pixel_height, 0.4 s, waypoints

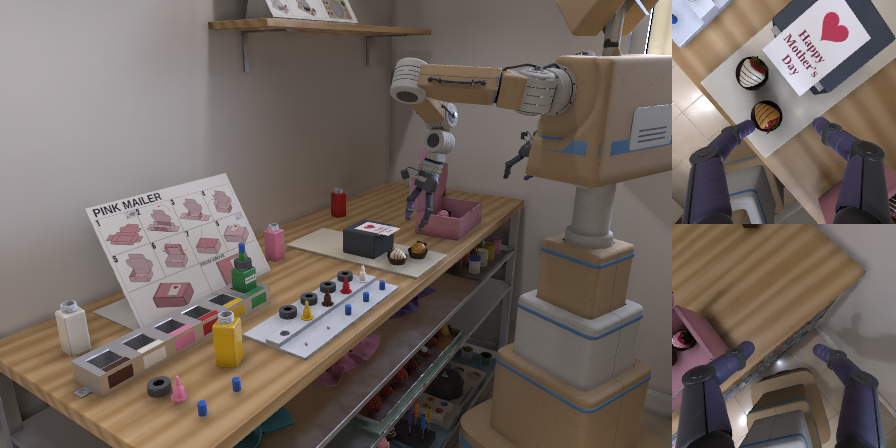R 646 423 1835, -24 87 44, 96 14 24, 67, tips 0 -42 146, 0 41 147. L 226 464 1457, -28 96 -8, -32 -2 95, 65, tips 0 41 146, 0 -41 146. Base. Camera 578, 0 31 95, 100 1 0

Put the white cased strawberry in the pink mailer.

R516175155500500500501t500499500i500500500 L405227110495489507499t500500500i500500500 B500500500
